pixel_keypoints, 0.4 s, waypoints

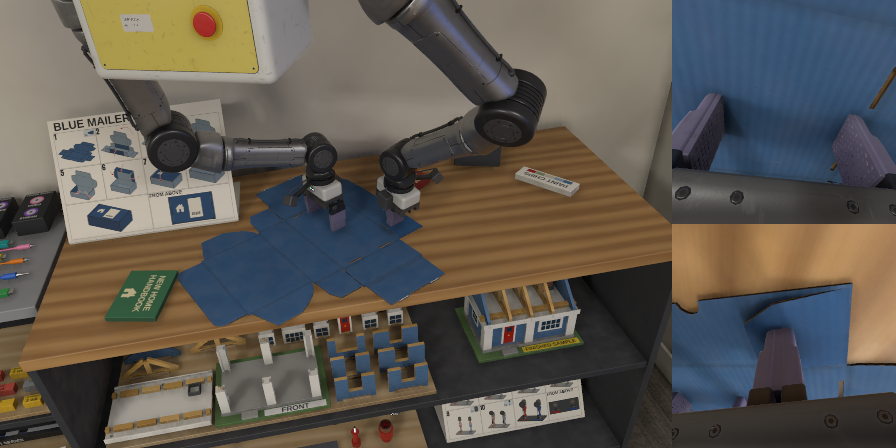R 139 -14 1392, -1 72 69, 58 57 -59, 0. L -25 -22 1441, 9 81 58, -57 -43 70, 94. Base. Camera 824, -9 -81 -58

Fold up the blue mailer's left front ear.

R570409459566473455572479454 L484426503475473504503505501
